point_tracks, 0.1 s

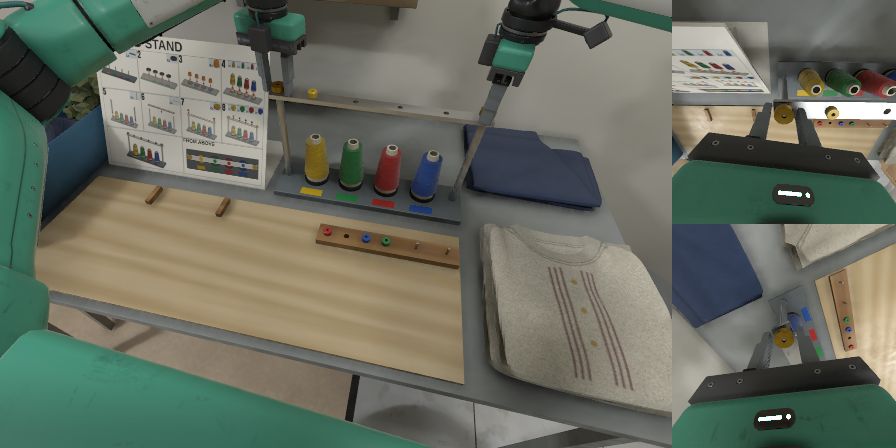R 269 -199 560, -2 64 77, -44 68 -58, 36. L -112 -265 610, -2 64 77, 93 30 -23, 36. Base. Head 15 50. Camera 537, 1 -64 -77
0: (519.4, 35.7, 0.468)
1: (490.1, 102.7, 0.576)
2: (485.1, 117.9, 0.543)
10: (267.7, 13.3, 0.518)
11: (289.9, 87.9, 0.603)
12: (264.1, 82.2, 0.616)
base: (0.000, 0.000, 0.000)
head: (0.257, 0.868)

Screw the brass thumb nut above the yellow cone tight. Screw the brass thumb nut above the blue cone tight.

0: (518.8, 35.8, 0.468)
1: (482.2, 101.9, 0.578)
2: (493.1, 119.2, 0.541)
10: (267.8, 12.9, 0.517)
11: (291.5, 84.3, 0.611)
12: (262.1, 85.2, 0.607)
head: (0.255, 0.866)
